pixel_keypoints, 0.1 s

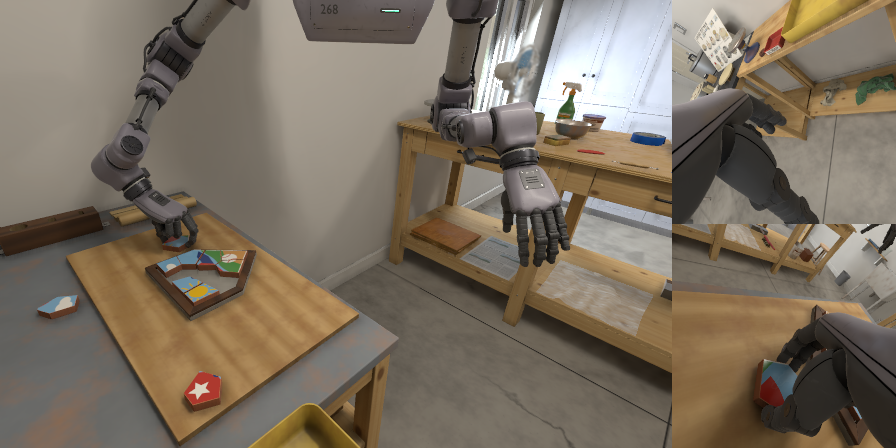R -401 40 894, -3 89 46, 99 7 -8, 49, tips 15 16 124, 23 80 125, 5 80 125, -11 40 63, -27 38 57. L 341 34 662, 17 88 45, 7 -46 88, 96, tips 15 12 123, 26 -105 124, 5 -106 125, -16 -106 122, -40 -102 103. Base. Camera 485, 3 -89 -46

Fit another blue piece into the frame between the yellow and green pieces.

R331450494330515494350517495t501510499i499492500m500493499r500500497l500500499 L684437500 B500500500
